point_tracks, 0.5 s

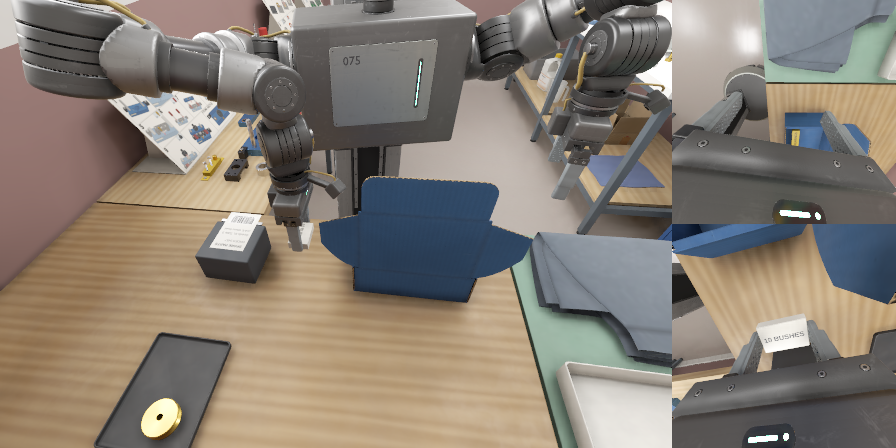R -71 18 659, 5 72 69, -14 69 -71, 60. L 403 -93 589, 5 72 69, -38 66 -65, 110. Base. Camera 578, -5 -72 -69
0: (291.5, 184.4, 0.577)
1: (304.1, 218.5, 0.688)
2: (295.6, 246.6, 0.631)
10: (589.3, 107.9, 0.506)
11: (559.8, 193.2, 0.547)
12: (554.7, 153.4, 0.632)
base: (0.000, 0.000, 0.000)

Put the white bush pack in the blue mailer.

0: (360.2, 167.9, 0.575)
1: (362.1, 205.3, 0.685)
2: (358.5, 230.5, 0.632)
10: (589.7, 107.8, 0.506)
11: (560.1, 193.1, 0.547)
12: (554.9, 153.3, 0.632)
